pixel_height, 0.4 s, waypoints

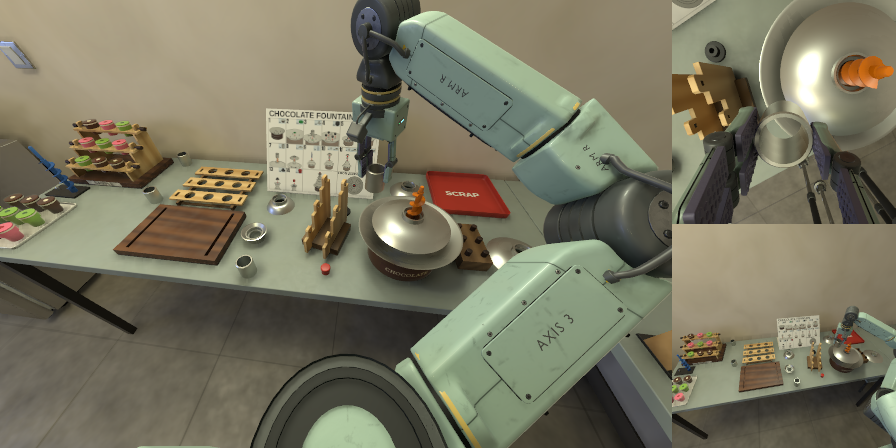R 89 266 430, 10 99 13, 79 0 -62, 43. Base. Camera 550, 0 71 70, 100 0 0

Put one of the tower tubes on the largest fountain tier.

R420161309497476501492
